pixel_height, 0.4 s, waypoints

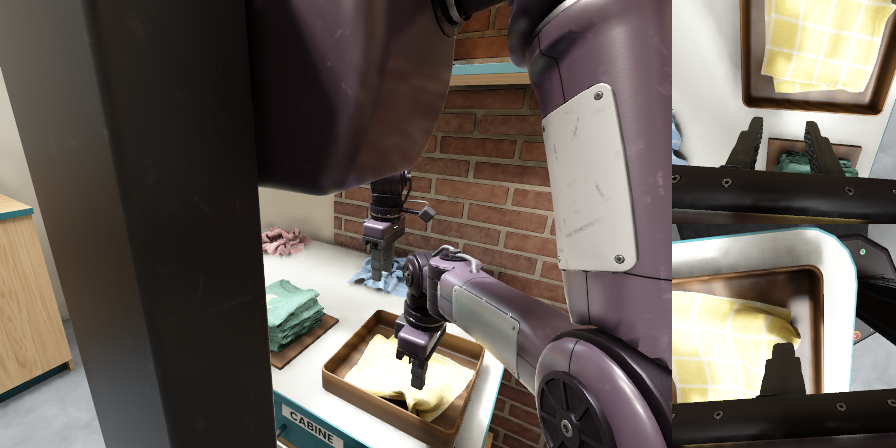R 150 447 478, 1 100 0, -56 0 -83, 0. L 106 335 677, 0 100 0, -56 0 -83, 41. Base. Camera 530, 0 32 95, 100 -1 0

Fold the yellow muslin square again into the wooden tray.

R411387066499501501500 L381270195500500499500 B500500500
